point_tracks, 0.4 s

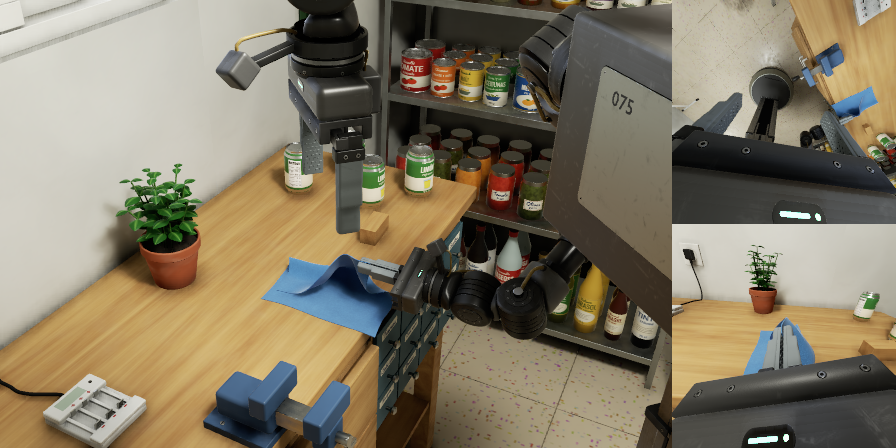R 54 76 1312, -89 -24 40, 44 -69 57, 2. L -7 -34 692, 1 85 52, -29 -50 82, 110. Camera 1723, -1 -85 -52
0: (427.3, 283.3, 1.264)
1: (362.6, 269.5, 1.306)
2: (367.6, 260.8, 1.318)
10: (326.4, 65.9, 0.630)
11: (310.5, 158.6, 0.746)
12: (348.5, 221.2, 0.639)

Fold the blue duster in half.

0: (427.0, 301.2, 1.245)
1: (361.7, 287.8, 1.290)
2: (365.8, 277.6, 1.296)
10: (326.5, 65.5, 0.630)
11: (310.6, 158.2, 0.746)
12: (348.6, 220.7, 0.639)
